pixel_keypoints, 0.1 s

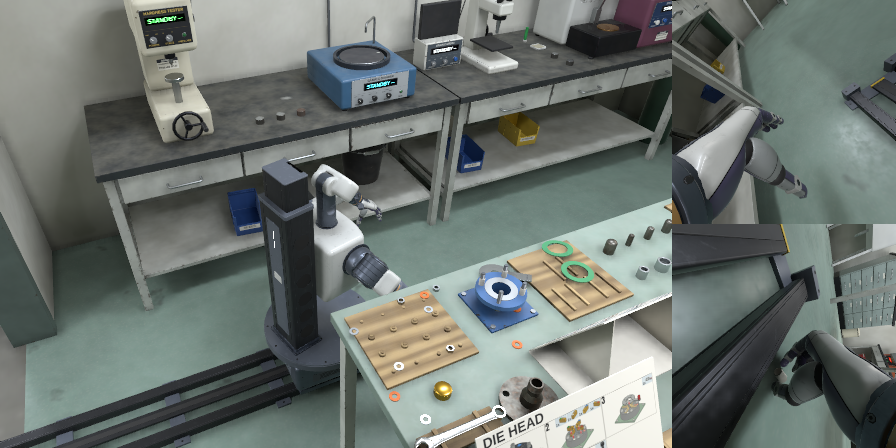R 420 580 2334, 27 94 20, 85 -33 41, 14, tips 15 26 124, 15 67 125, 6 43 74, -10 41 66, -21 39 59. L 153 -11 2474, 0 79 61, -92 25 -31, 96, tips 15 12 123, 21 -106 124, 4 -106 125, -13 -107 122, -28 -104 102. Base. Camera 1906, -1 -79 -61

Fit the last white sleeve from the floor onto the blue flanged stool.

R587657500591695501595692499t500505500i500495500m500500500r500500500l500500500 L532464500 B500500500
